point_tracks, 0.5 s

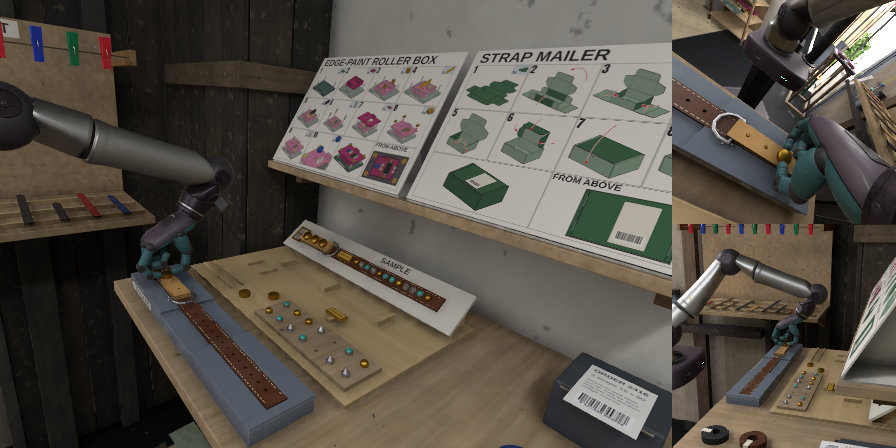R -348 111 787, -9 95 30, -75 13 -64, 9, tips 17 29 106, 18 63 108, 7 43 72, -10 40 64, -21 39 58. Base. Camera 402, 8 -95 -30
0: (162.5, 221.4, 0.752)
1: (172.4, 275.7, 0.797)
2: (157.9, 278.8, 0.778)
3: (0.017, 0.029, 0.106)
4: (0.018, 0.063, 0.108)
5: (0.007, 0.043, 0.072)
6: (-0.010, 0.040, 0.064)
7: (-0.021, 0.039, 0.058)
base: (0.000, 0.000, 0.000)

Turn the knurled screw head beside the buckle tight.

0: (163.9, 221.2, 0.752)
1: (171.3, 277.4, 0.788)
2: (161.7, 276.4, 0.788)
3: (0.019, 0.039, 0.103)
4: (0.020, 0.054, 0.104)
5: (0.007, 0.043, 0.066)
6: (-0.010, 0.040, 0.059)
7: (-0.021, 0.040, 0.054)
